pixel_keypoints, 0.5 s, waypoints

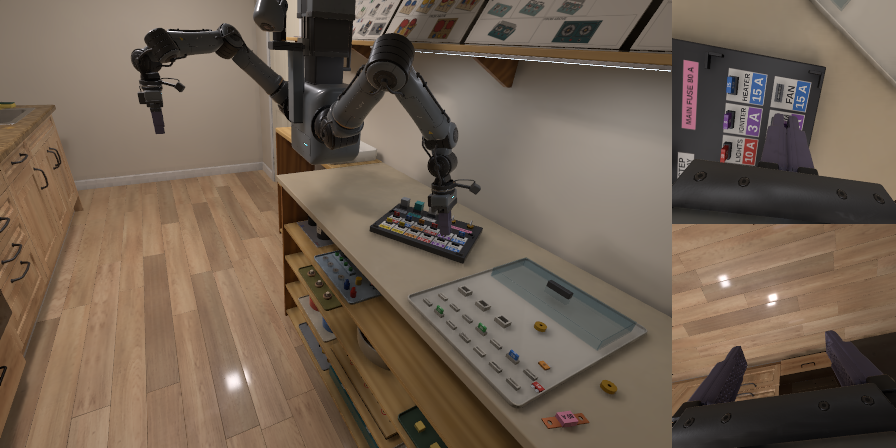R -615 -339 1187, -5 88 47, 41 45 -80, 94. L 340 19 1056, 15 93 34, -56 36 -74, 4. Base. Camera 572, 5 -88 -47

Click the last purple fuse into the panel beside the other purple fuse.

R317299500 L604453512606509516607506510 B500500500
